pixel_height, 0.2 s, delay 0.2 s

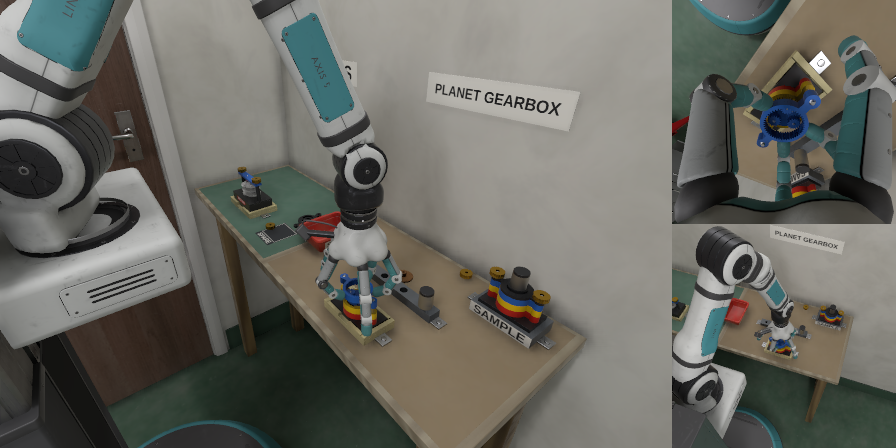R 30 446 519, 0 100 0, 92 0 40, 52, tips 0 -34 137, 89 -29 144, 20 28 136, -20 27 136, -89 -29 145. Base. Camera 511, -1 50 86, 100 2 0

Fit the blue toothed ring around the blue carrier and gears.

R357294055500500500485t500505498i500500500m496496498r503496498l500500500 B500500500
